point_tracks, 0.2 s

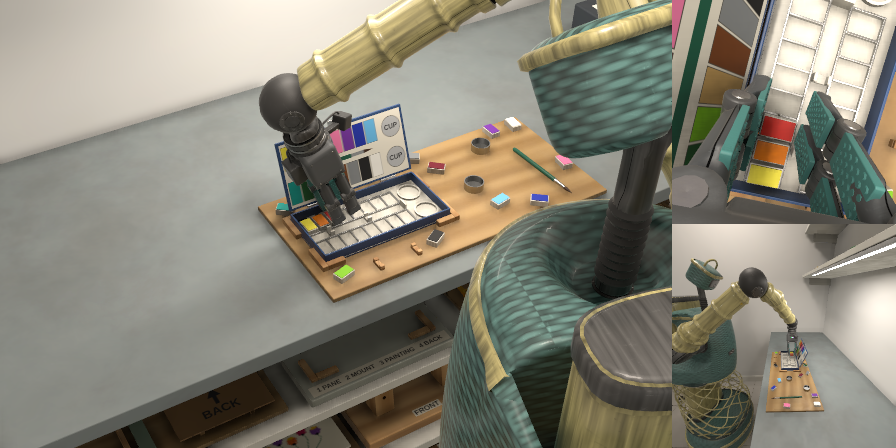R 2 -36 1626, 31 60 74, 49 56 -67, 32. Camera 1827, -1 -77 -64
0: (312.4, 152.1, 1.538)
1: (328.5, 192.0, 1.643)
2: (344.1, 209.5, 1.609)

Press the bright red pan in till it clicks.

0: (316.0, 149.0, 1.538)
1: (331.9, 189.0, 1.643)
2: (347.6, 206.5, 1.609)
